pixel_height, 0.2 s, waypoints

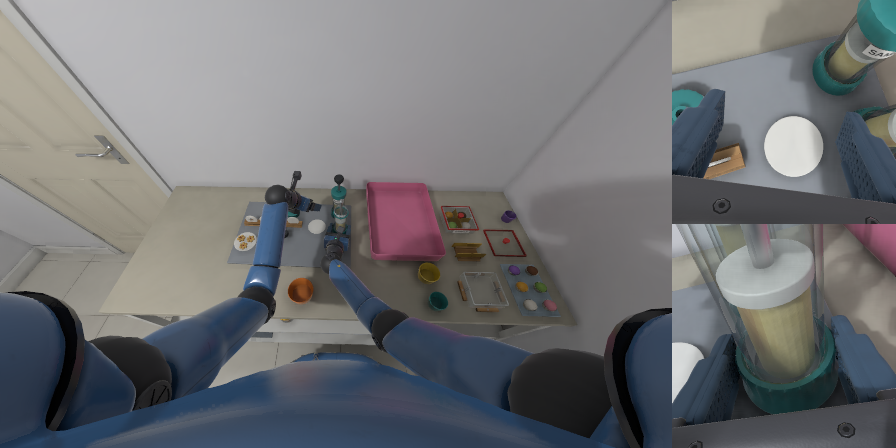R 17 801 553, 16 35 93, 99 -1 -16, 68. L -110 685 594, 31 77 55, 88 -1 -48, 84. Base. Camera 834, 0 81 58, 100 0 0

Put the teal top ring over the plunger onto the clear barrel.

R339227032501500501490 L292204094493490504499 B500500500
